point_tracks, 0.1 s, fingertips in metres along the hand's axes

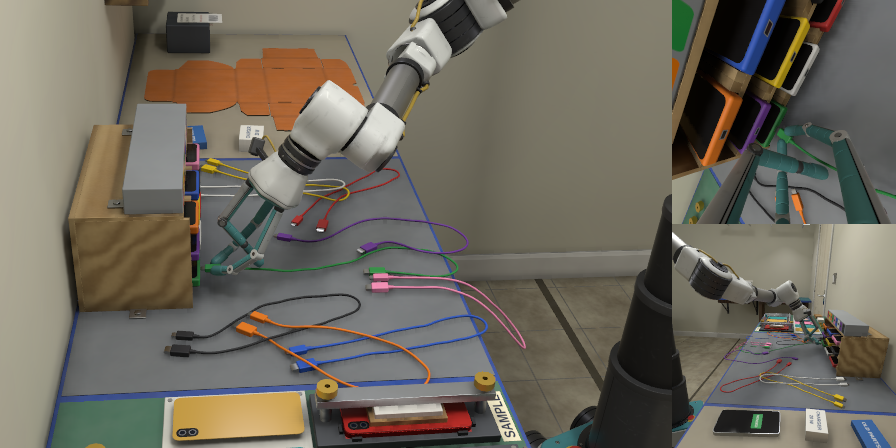R -182 61 1285, -60 73 33, 80 49 35, 37, tips 0 54 154, 11 1 198, -10 2 198. Base. Camera 1596, 5 -86 -50
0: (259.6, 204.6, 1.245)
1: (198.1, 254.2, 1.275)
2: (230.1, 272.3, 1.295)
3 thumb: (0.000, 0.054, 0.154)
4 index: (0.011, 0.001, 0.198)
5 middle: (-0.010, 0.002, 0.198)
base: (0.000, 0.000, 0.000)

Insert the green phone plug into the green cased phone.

0: (255.7, 204.4, 1.243)
1: (198.5, 256.6, 1.276)
2: (222.1, 269.8, 1.291)
3 thumb: (0.000, 0.053, 0.154)
4 index: (-0.004, 0.000, 0.194)
5 middle: (0.005, 0.000, 0.193)
